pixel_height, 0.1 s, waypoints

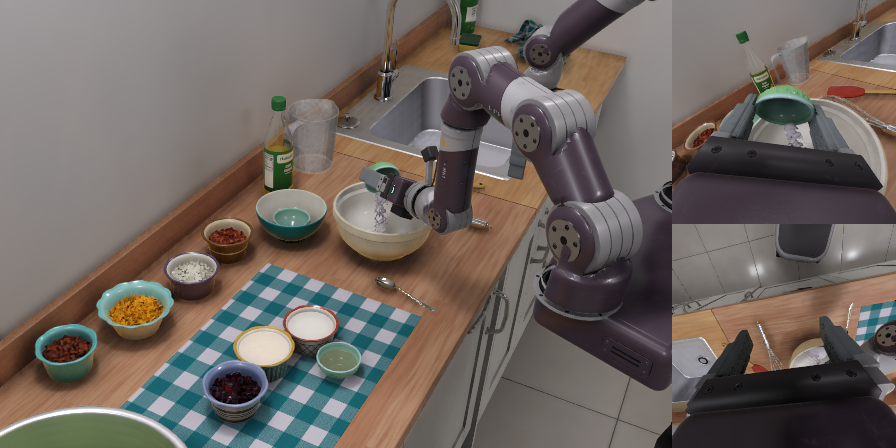R 391 734 1365, 0 100 0, -46 0 -89, 94. L 129 818 1414, -49 20 85, 82 45 36, 73. Camera 981, 2 55 84, 100 -5 0

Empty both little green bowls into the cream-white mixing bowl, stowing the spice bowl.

R524159247500501500500 L381179164504500502492
